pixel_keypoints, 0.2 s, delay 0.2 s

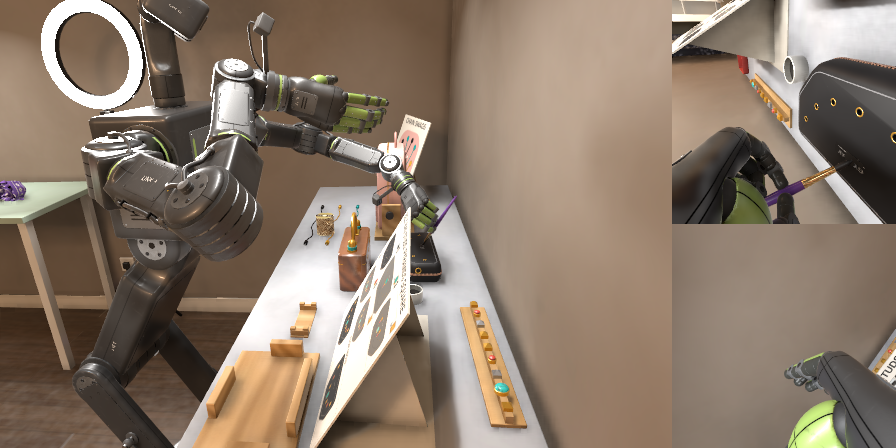R 37 -238 824, 63 -29 72, 73 53 -43, 96, tips 15 -12 123, 21 106 124, 4 106 125, -13 107 122, -28 104 102. L 277 13 1244, 79 61 5, 28 -43 86, 0, tips 18 -36 106, 19 -54 108, 7 -45 63, -10 -43 56, -22 -42 51. Base. Camera 577, -5 -94 -35

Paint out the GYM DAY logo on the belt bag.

R475312500496284500544323500 L567468483601506484601512483t501492497i502510493r499500500l500500500
